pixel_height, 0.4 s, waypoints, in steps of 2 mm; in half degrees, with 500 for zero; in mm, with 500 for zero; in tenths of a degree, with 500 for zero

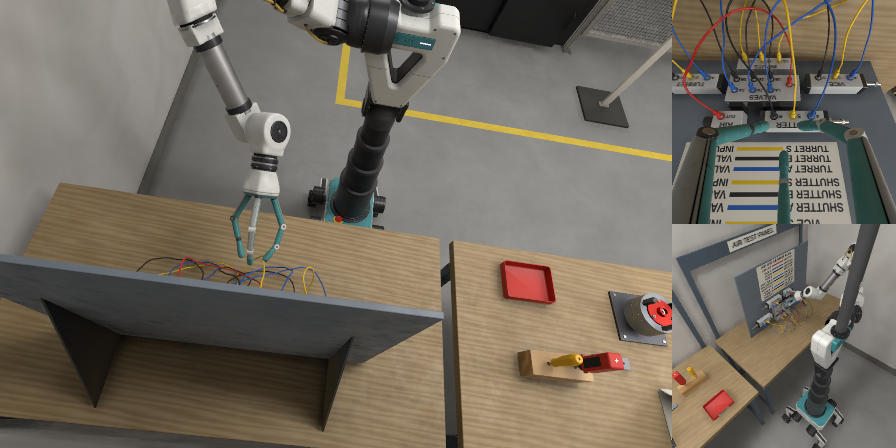R -83 840 318, -8 58 -81, 83 -41 -37, 50, tips 0 -32 199, 27 15 200, -27 15 199. Base. Camera 1964, 12 89 44, 99 -13 0

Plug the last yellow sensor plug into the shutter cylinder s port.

R241224576505500499501t500500500i501501500m499500500 B500500500
